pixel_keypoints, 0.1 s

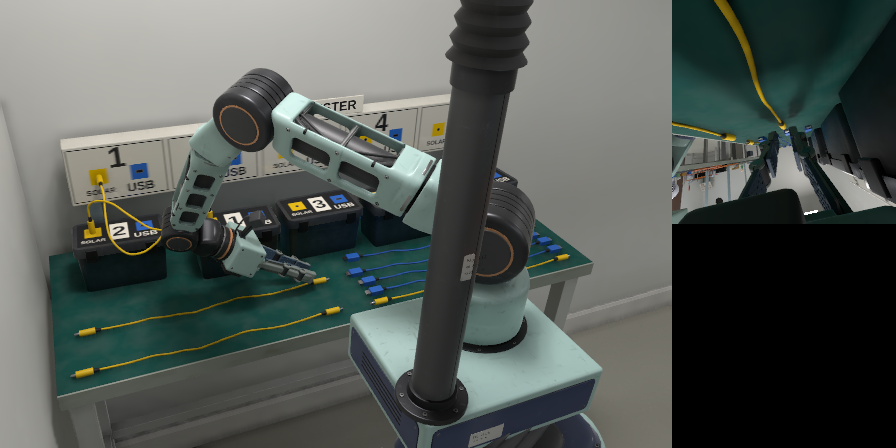R -70 97 1290, 76 32 57, -39 -48 78, 21. Camera 795, 4 -85 -52

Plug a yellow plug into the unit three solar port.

R420544502471578502464562502
